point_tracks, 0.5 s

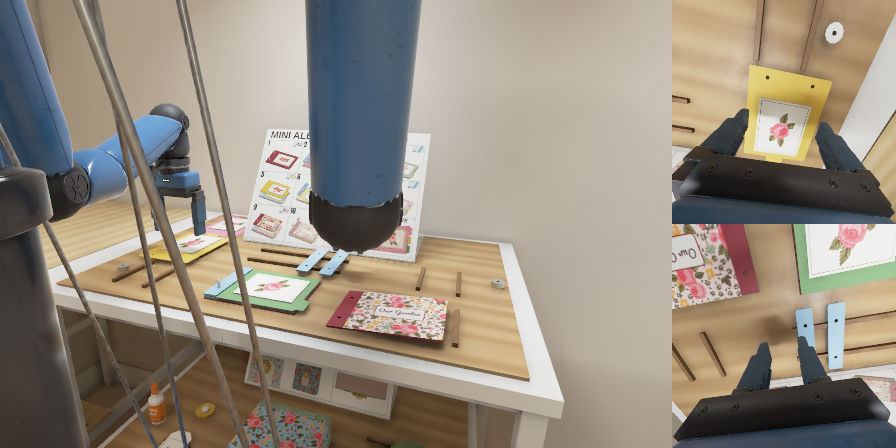R 26 40 744, -1 96 28, -95 -10 30, 38. L -345 6 842, -1 96 28, -95 -10 29, 94. Base. Camera 316, 1 -96 -28
0: (349.9, 182.8, 0.710)
1: (363.0, 245.3, 0.735)
2: (334.4, 242.0, 0.752)
10: (173.0, 171.7, 0.809)
11: (157.9, 223.2, 0.859)
12: (200.6, 228.5, 0.826)
base: (0.000, 0.000, 0.000)

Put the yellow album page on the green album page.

0: (349.9, 182.8, 0.710)
1: (363.0, 245.3, 0.735)
2: (334.4, 241.9, 0.752)
10: (175.2, 190.1, 0.821)
11: (160.3, 239.8, 0.872)
12: (202.2, 245.7, 0.837)
